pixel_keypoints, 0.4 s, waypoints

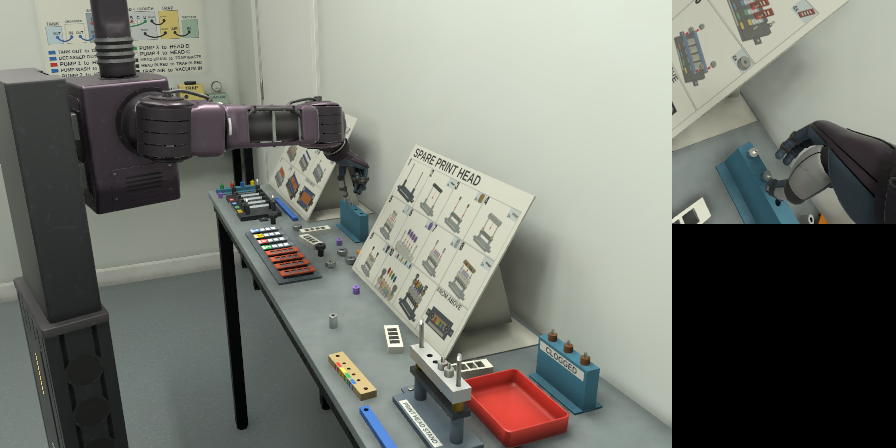R 39 -82 1627, 3 95 32, 77 -23 59, 26, tips 13 20 105, 20 58 105, 5 59 105, -8 34 55, -18 33 50. Base. Camera 559, -3 -94 -33

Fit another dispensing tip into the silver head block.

R512394504508466505519461502t500500500i500500500m500500500r500501499l501500499 B500500500
